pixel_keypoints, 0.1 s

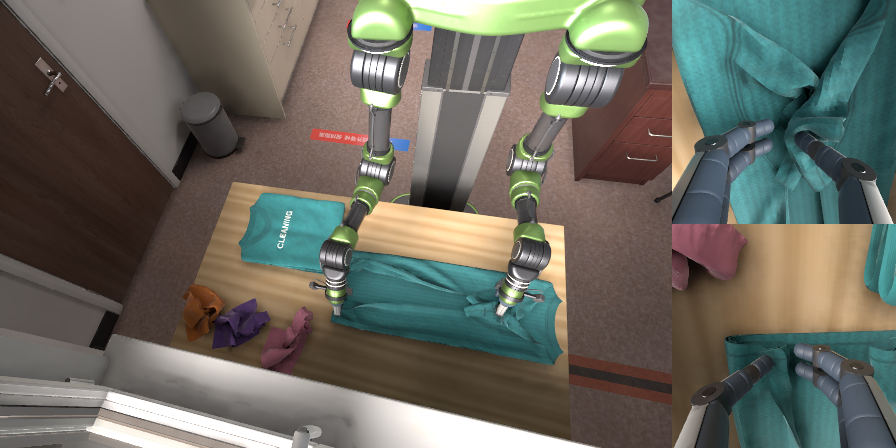R 17 247 1235, 12 44 89, 14 -89 43, 23, tips 0 -20 145, 12 19 146, -12 19 146. L 499 234 1165, 11 44 89, -42 84 -36, 22, tips 0 20 145, 12 -19 146, -12 -19 146. Base. Camera 2022, -11 -44 -89

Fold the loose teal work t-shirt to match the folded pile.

R503592471506621471507597476t500500500i500501500m500500500 L681590475668614479671600476i500500500m500500500
